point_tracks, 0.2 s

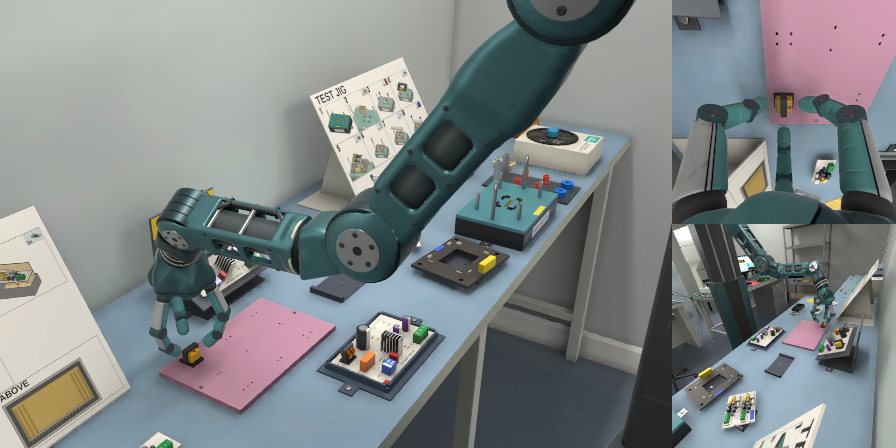R -225 173 1089, 0 90 44, 46 39 -79, 43, tips 0 -30 152, 25 15 152, -26 15 152. Base. Camera 692, 0 -90 -44
0: (180.1, 267.9, 1.036)
1: (181.8, 325.8, 1.114)
2: (194.1, 347.1, 1.064)
3: (0.000, -0.030, 0.152)
4: (0.025, 0.015, 0.152)
5: (-0.026, 0.015, 0.152)
base: (0.000, 0.000, 0.000)

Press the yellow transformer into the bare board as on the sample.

0: (180.5, 268.4, 1.037)
1: (182.2, 326.2, 1.115)
2: (194.3, 347.4, 1.065)
